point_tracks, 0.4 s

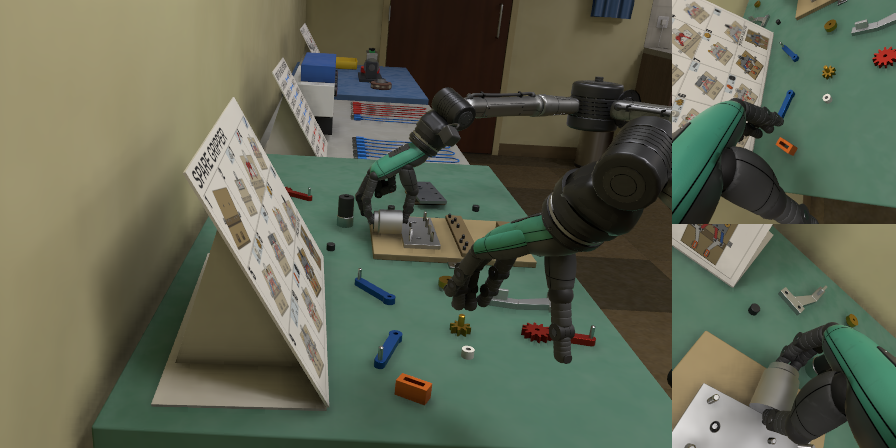R 94 -14 1214, -3 94 34, -100 -3 0, 43, tips 14 18 124, 23 76 125, 6 76 125, -10 43 56, -22 42 51. L 183 98 672, -5 93 35, 49 33 -81, 96, tips 15 12 123, 21 -106 124, 4 -106 125, -13 -107 122, -28 -104 102. Base. Camera 446, 5 -94 -35
0: (390.6, 150.3, 1.173)
1: (404.4, 215.5, 1.214)
2: (369.4, 214.5, 1.214)
3: (0.014, 0.018, 0.124)
4: (0.023, 0.076, 0.125)
5: (0.006, 0.076, 0.125)
6: (-0.010, 0.043, 0.056)
7: (-0.022, 0.042, 0.051)
10: (536.1, 208.2, 0.630)
11: (561.1, 348.9, 0.625)
12: (478.9, 296.6, 0.719)
13: (0.015, 0.012, 0.123)
14: (0.021, -0.106, 0.124)
15: (0.004, -0.106, 0.125)
16: (-0.013, -0.107, 0.122)
17: (-0.028, -0.104, 0.102)
base: (0.000, 0.000, 0.000)

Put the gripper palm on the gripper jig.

0: (390.8, 151.3, 1.173)
1: (404.1, 216.4, 1.214)
2: (370.7, 215.5, 1.214)
3: (0.014, 0.017, 0.124)
6: (-0.011, 0.042, 0.056)
7: (-0.021, 0.041, 0.052)
10: (536.7, 208.1, 0.630)
11: (561.7, 348.9, 0.625)
12: (479.3, 296.5, 0.719)
